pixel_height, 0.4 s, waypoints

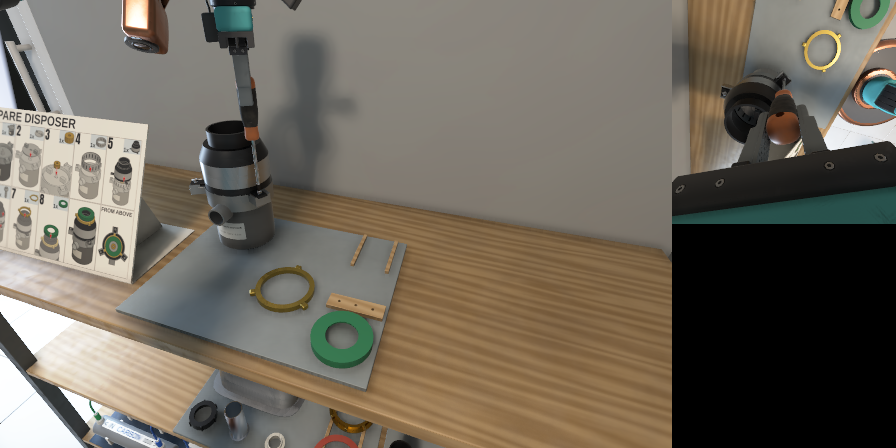R -145 131 578, 0 100 0, 20 0 -98, 31. Base. Camera 461, 0 55 83, 100 0 0

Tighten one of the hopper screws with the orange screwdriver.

R245095327500588501490 B500500500
